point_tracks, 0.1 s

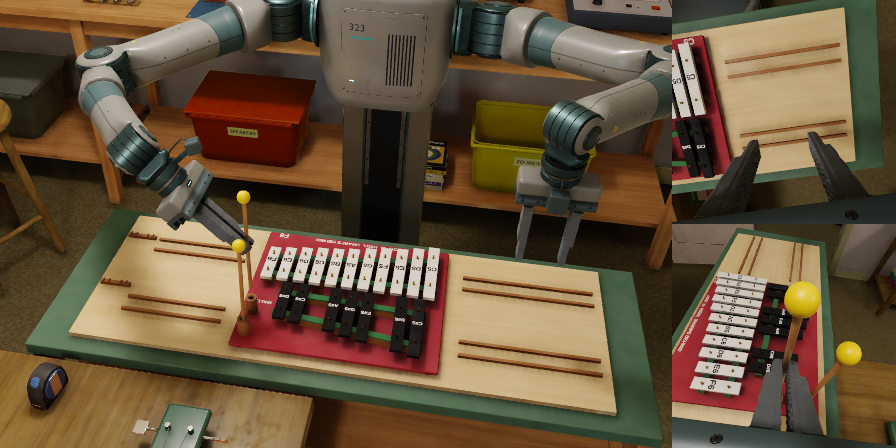R -168 37 1360, 69 63 36, -18 62 -76, 6. L 358 52 1303, -1 77 64, 98 12 -13, 60. Base. Camera 1909, 1 -77 -64
0: (193.3, 200.7, 1.317)
1: (244.7, 238.6, 1.370)
2: (240.9, 247.7, 1.350)
10: (553.5, 198.3, 1.227)
11: (563.3, 255.7, 1.298)
12: (516.5, 249.8, 1.308)
base: (0.000, 0.000, 0.000)

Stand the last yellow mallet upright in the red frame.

0: (193.7, 202.6, 1.319)
1: (244.6, 241.4, 1.370)
2: (241.6, 248.5, 1.354)
10: (553.2, 198.3, 1.227)
11: (563.1, 255.6, 1.298)
12: (516.3, 249.8, 1.308)
